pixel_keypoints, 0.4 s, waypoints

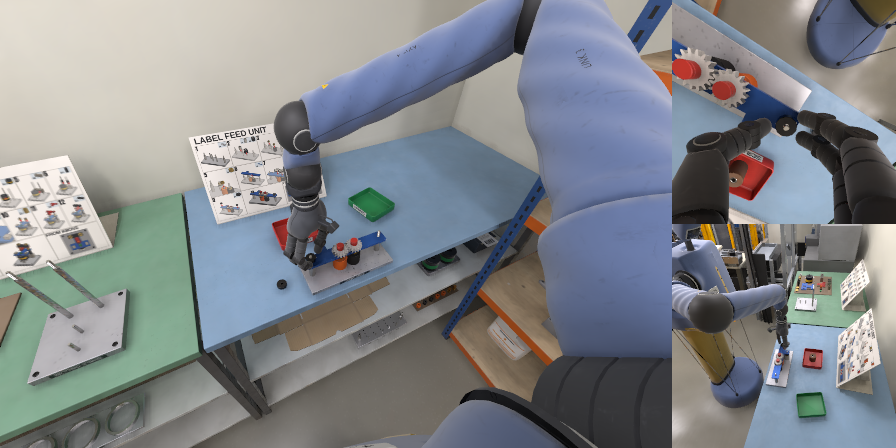R -68 81 732, 0 72 69, -60 55 -58, 33, tips 0 -28 176, 15 27 178, -15 27 178. Base. Camera 674, 0 -72 -70

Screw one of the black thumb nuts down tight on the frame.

R470494501473530509474556491i500500500m500500500 B500500500
